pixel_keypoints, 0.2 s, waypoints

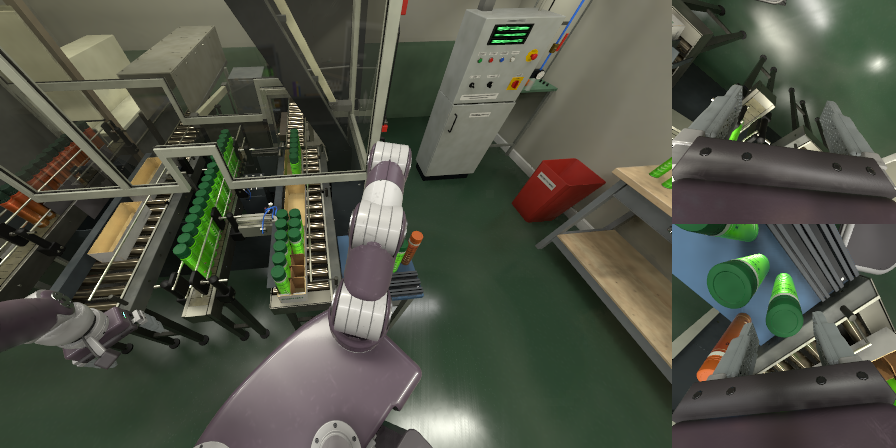R 146 63 937, 0 62 79, -41 72 -56, 66. L -484 286 539, 0 62 79, -71 56 -43, 94. Base. Head -45 52. Camera 1042, 0 -62 -79

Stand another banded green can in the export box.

R536500523536515520529538521 L257658500272705500324649500 B500500500
